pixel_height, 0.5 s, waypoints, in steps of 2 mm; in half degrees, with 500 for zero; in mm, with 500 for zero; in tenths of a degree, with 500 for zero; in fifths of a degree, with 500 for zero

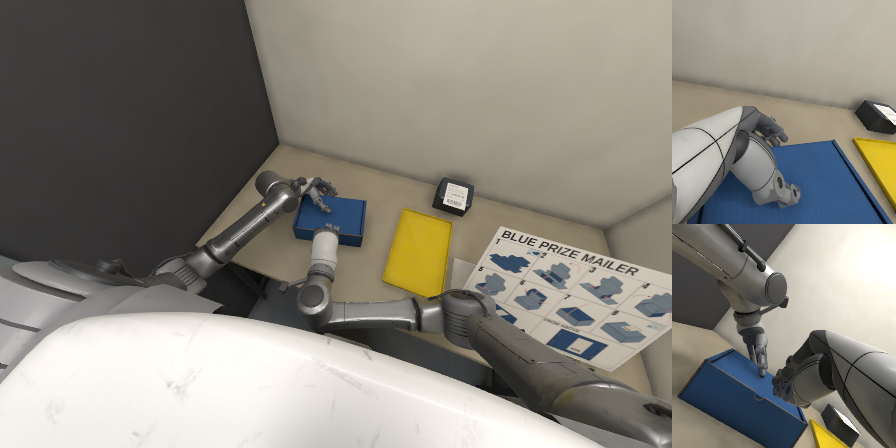R -30 585 341, 10 75 66, 11 -67 74, 0, tips 17 43 134, 25 53 135, 6 54 135, -11 55 131. L -17 628 512, 68 70 -20, -16 -13 -98, 68, tips 12 -9 134, 25 -94 135, 6 -94 135, -12 -94 132. Base. Head 16 57. Camera 1499, 0 84 55, 100 0 0

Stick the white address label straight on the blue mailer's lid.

R325235457500500500500t501504499i500501499m500500500r500500501 L327189460502500500501t500501500i500500500m500499500r500500500 B500500500
